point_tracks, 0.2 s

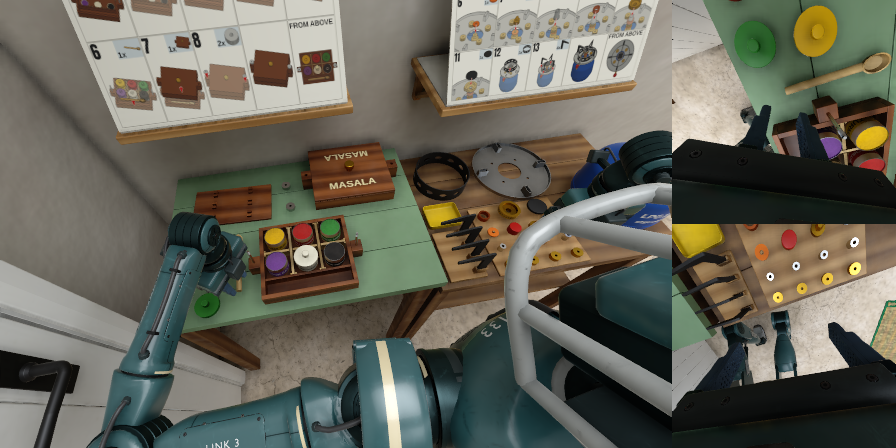R 462 19 606, 3 54 84, 100 -6 1, 110. L -220 126 654, 3 54 84, 35 -79 50, 34. Base. Camera 686, -3 -54 -84
0: (606.4, 195.6, 0.505)
1: (531.2, 234.5, 0.605)
2: (594.9, 230.3, 0.606)
10: (214.4, 256.3, 0.553)
11: (240.8, 269.9, 0.667)
12: (228.0, 292.1, 0.640)
base: (0.000, 0.000, 0.000)

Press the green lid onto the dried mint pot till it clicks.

10: (189.4, 266.2, 0.551)
11: (220.2, 278.1, 0.665)
12: (206.4, 300.7, 0.638)
